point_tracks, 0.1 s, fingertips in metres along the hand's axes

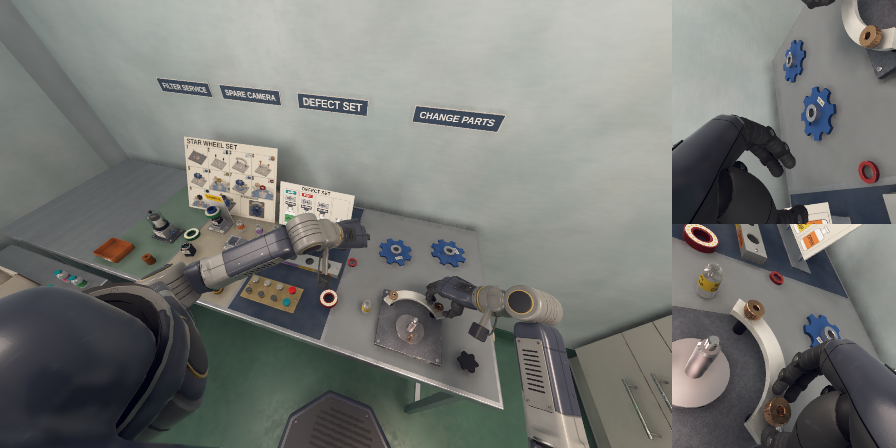R 292 233 633, 0 68 74, -58 -60 55, 31, tips 15 24 124, 23 69 125, 6 70 125, -10 41 64, -22 40 58. L 38 56 662, -8 15 99, -99 10 -9, 35, tips 15 -22 125, 24 -72 125, 7 -72 125, -10 -40 66, -21 -39 60. Base. Camera 1575, 0 -68 -73
0: (455.2, 285.5, 0.545)
1: (445.9, 312.9, 0.619)
2: (430.9, 298.5, 0.647)
3 thumb: (0.015, 0.024, 0.124)
4 index: (0.023, 0.069, 0.125)
5 middle: (0.006, 0.070, 0.125)
6 ring: (-0.010, 0.041, 0.064)
7 little: (-0.022, 0.040, 0.058)
10: (354.5, 238.4, 0.544)
11: (338.8, 242.9, 0.660)
12: (357.0, 240.9, 0.665)
13 thumb: (0.015, -0.022, 0.125)
14 index: (0.024, -0.072, 0.125)
15 middle: (0.007, -0.072, 0.125)
16 ring: (-0.010, -0.040, 0.066)
17 little: (-0.021, -0.039, 0.060)
base: (0.000, 0.000, 0.000)

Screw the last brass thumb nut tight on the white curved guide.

0: (455.3, 285.3, 0.545)
1: (447.0, 309.2, 0.626)
2: (429.3, 302.1, 0.639)
3 thumb: (0.015, 0.027, 0.124)
4 index: (0.023, 0.067, 0.125)
5 middle: (0.006, 0.068, 0.125)
6 ring: (-0.010, 0.041, 0.065)
7 little: (-0.021, 0.039, 0.059)
10: (354.5, 238.3, 0.545)
11: (338.8, 242.9, 0.660)
12: (357.1, 240.9, 0.665)
16 ring: (-0.010, -0.039, 0.065)
